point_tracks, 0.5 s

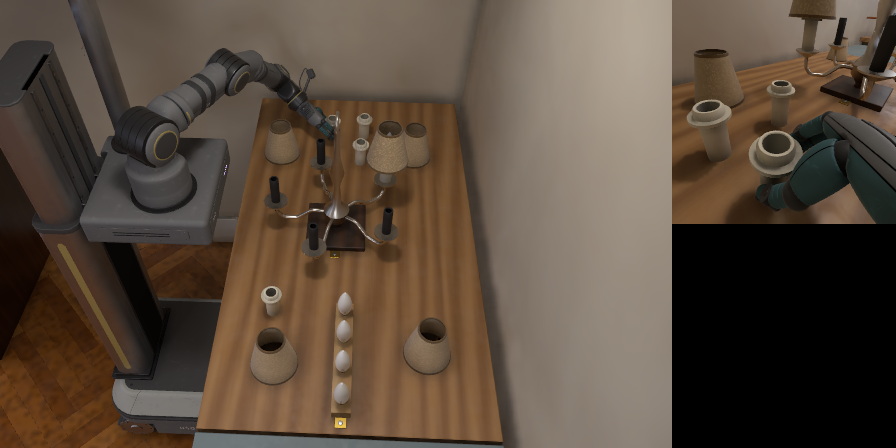R -11 -279 1732, 62 34 71, 31 72 -62, 32, tips 13 15 105, 18 59 105, 4 60 105. Base. Camera 1165, 1 -65 -76
0: (304.7, 108.1, 1.646)
1: (328.7, 122.4, 1.748)
2: (334.1, 133.4, 1.715)
3: (0.013, 0.015, 0.105)
4: (0.018, 0.059, 0.105)
5: (0.004, 0.060, 0.105)
base: (0.000, 0.000, 0.000)

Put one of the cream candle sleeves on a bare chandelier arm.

0: (304.6, 108.1, 1.646)
1: (329.7, 124.5, 1.741)
2: (333.0, 131.1, 1.722)
3: (0.013, 0.022, 0.104)
4: (0.018, 0.054, 0.104)
5: (0.004, 0.056, 0.105)
